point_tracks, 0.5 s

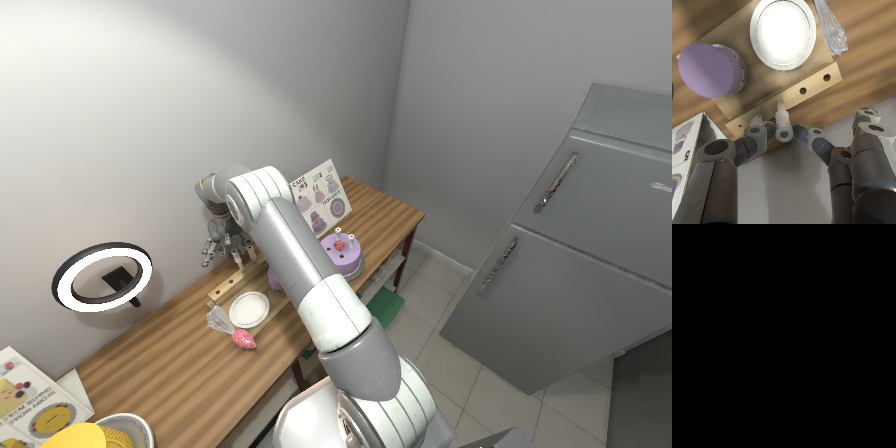R -379 99 987, -5 72 69, -94 20 -27, 18, tips 0 -22 175, 30 102 174, 0 20 177, -30 102 174. Base. Camera 962, 0 -71 -70
0: (225.6, 226.7, 0.904)
1: (238.6, 248.5, 0.992)
2: (227.8, 250.8, 0.981)
3: (0.000, -0.022, 0.175)
4: (0.030, 0.102, 0.174)
5: (0.000, 0.020, 0.177)
6: (-0.030, 0.102, 0.174)
base: (0.000, 0.000, 0.000)

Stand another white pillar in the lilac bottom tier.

0: (215.7, 201.8, 0.826)
1: (228.6, 228.3, 0.912)
2: (221.3, 229.7, 0.905)
3: (0.000, -0.012, 0.172)
4: (0.030, 0.108, 0.170)
5: (0.000, 0.004, 0.172)
6: (-0.030, 0.108, 0.170)
